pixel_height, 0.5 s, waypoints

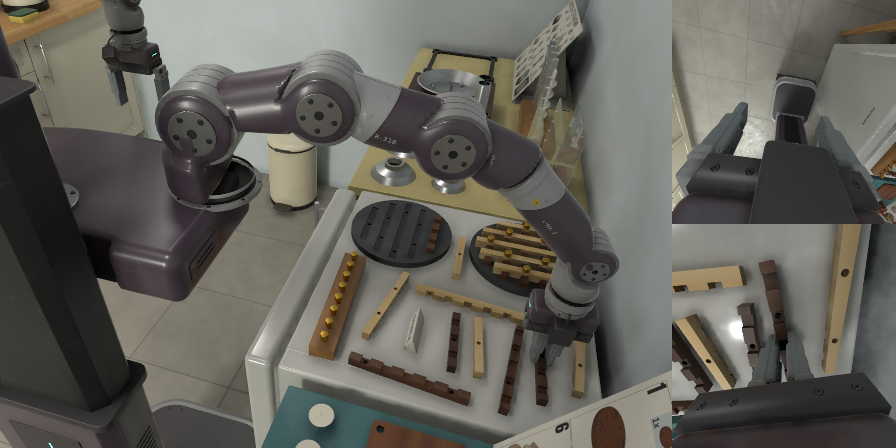R 367 683 530, -1 100 1, 96 1 -27, 13. L -395 473 1005, 0 100 0, 96 0 -27, 94. Base. Camera 704, 2 62 79, 100 -3 0

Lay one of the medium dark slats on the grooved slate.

R538324068500500499487 L143101231500500500500 B500500500
